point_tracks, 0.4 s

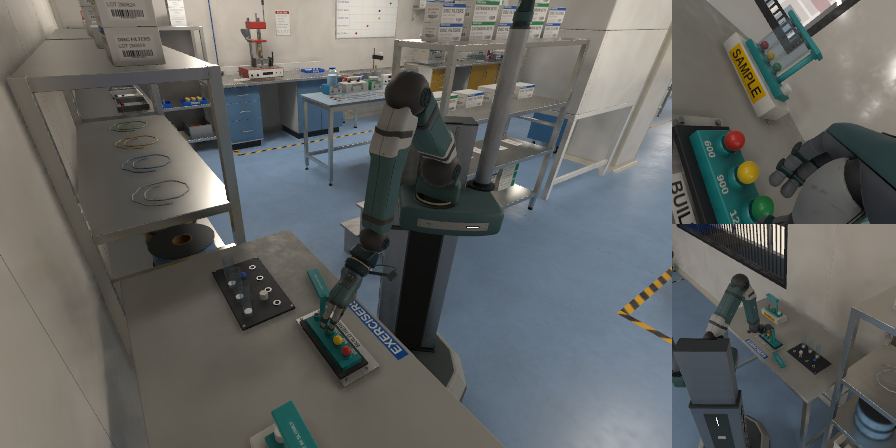R -8 248 882, -32 86 39, -48 21 -85, 29, tips 15 25 125, 24 69 126, 7 69 126. Base. Camera 1587, 1 -86 -52
0: (347.6, 283.2, 0.836)
1: (336.5, 316.8, 0.903)
2: (327.1, 325.5, 0.861)
3: (0.015, 0.025, 0.125)
4: (0.024, 0.069, 0.126)
5: (0.007, 0.069, 0.126)
base: (0.000, 0.000, 0.000)

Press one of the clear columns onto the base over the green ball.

0: (359.7, 252.6, 0.815)
1: (346.8, 291.1, 0.877)
2: (337.2, 297.7, 0.833)
3: (0.015, 0.022, 0.125)
4: (0.024, 0.072, 0.126)
5: (0.007, 0.072, 0.126)
